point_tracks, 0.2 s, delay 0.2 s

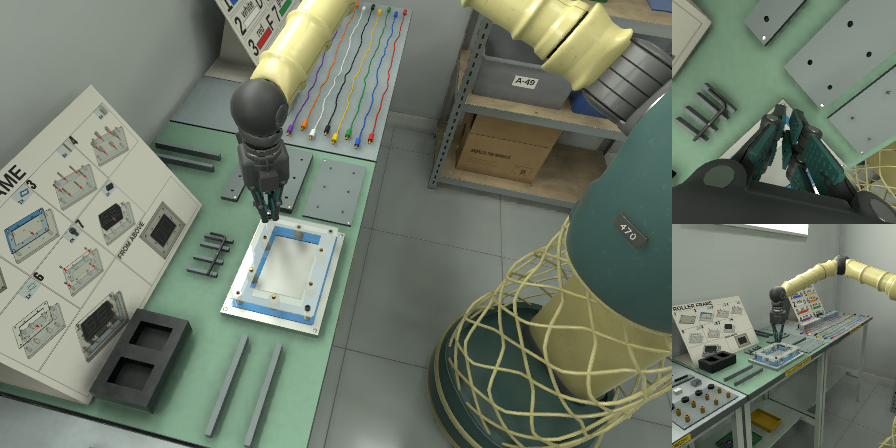R -133 -33 845, -6 63 77, 95 -19 24, 8. Base. Camera 1568, 6 -63 -77
0: (262.8, 160.4, 0.752)
1: (259.7, 207.3, 0.841)
2: (273.8, 204.7, 0.848)
base: (0.000, 0.000, 0.000)

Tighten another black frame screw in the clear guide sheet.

0: (267.5, 160.7, 0.751)
1: (267.0, 204.2, 0.847)
2: (275.5, 208.4, 0.841)
